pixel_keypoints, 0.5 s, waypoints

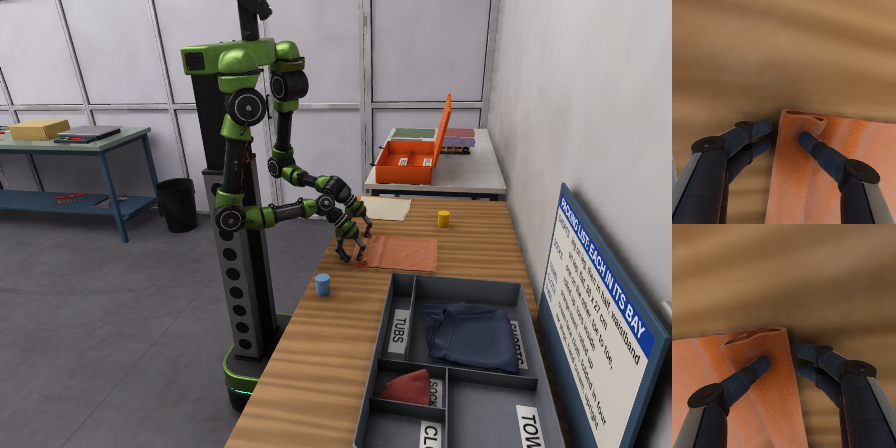R 64 128 1674, 19 90 40, -94 5 34, 27, tips 0 -23 145, 12 22 146, -12 21 146. L 102 45 1843, 18 91 38, 97 -10 -22, 29, tips 0 24 146, 12 -22 147, -12 -22 147. Base. Camera 849, -5 -90 -42

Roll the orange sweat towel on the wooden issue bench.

R510507501520548501513549498t500508500i500492500m500492500 L518477500527515501520515499t500489499i500509500m500509500 B500500500
